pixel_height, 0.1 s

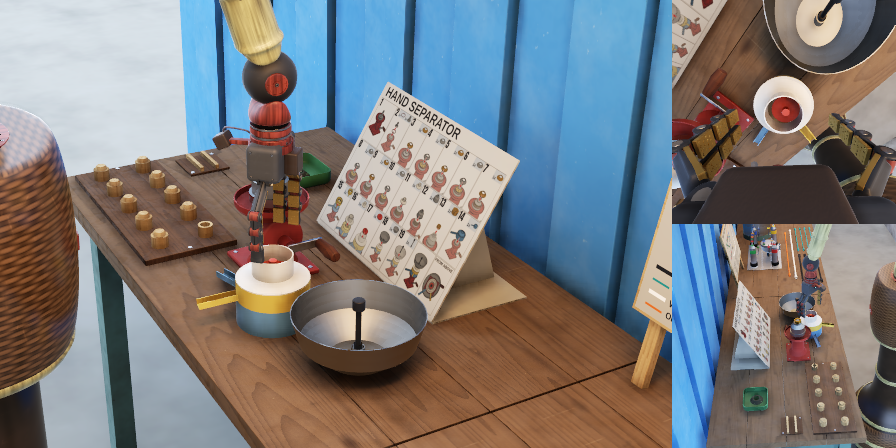R -93 826 1588, 0 100 -1, -27 0 -96, 132. Camera 956, 0 45 89, 100 -1 0

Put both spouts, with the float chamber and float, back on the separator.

R271251113
